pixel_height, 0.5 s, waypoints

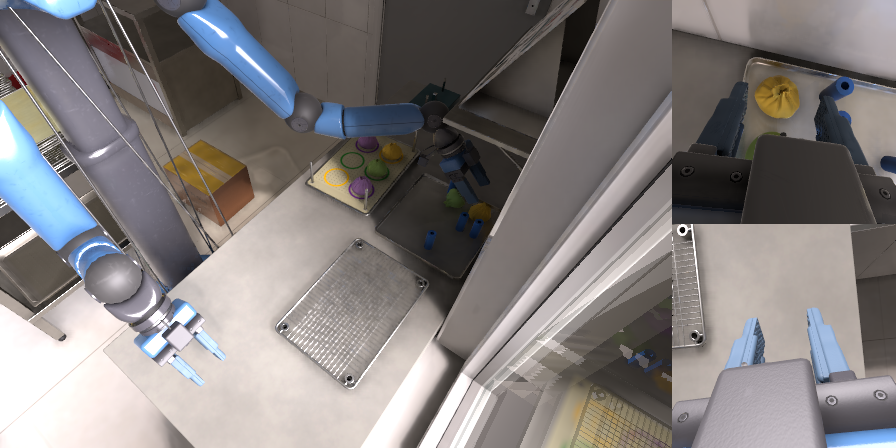R -233 702 226, 47 82 -32, -57 1 -82, 42. L 359 754 688, 58 71 -41, -57 0 -82, 64. Base. Camera 848, -1 79 61, 100 1 0

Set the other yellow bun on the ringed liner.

R206364146 L480202052501499500500 B500500500
